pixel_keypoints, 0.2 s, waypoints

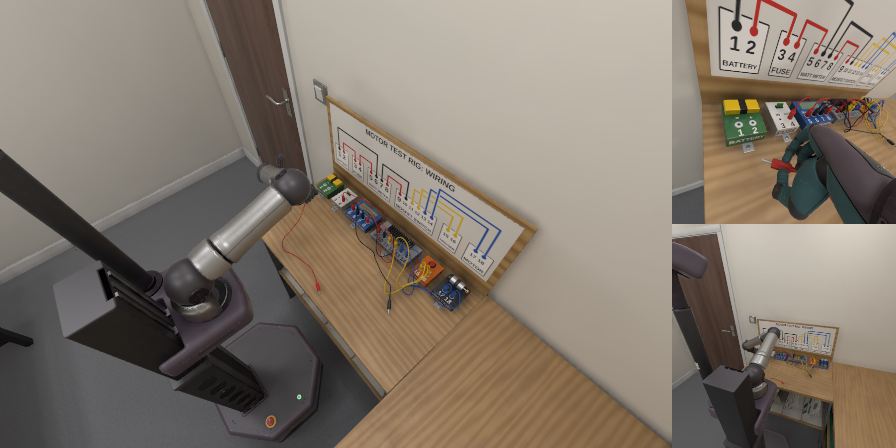R -121 -116 1310, 10 39 91, 99 3 -12, 2, tips 18 34 106, 19 57 108, 7 45 63, -10 43 56, -22 42 51. Base. Camera 1862, -7 -60 -80

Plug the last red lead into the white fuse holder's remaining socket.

R468423488471454478474453480t501504498i501495498m500500500r500500500l500500500
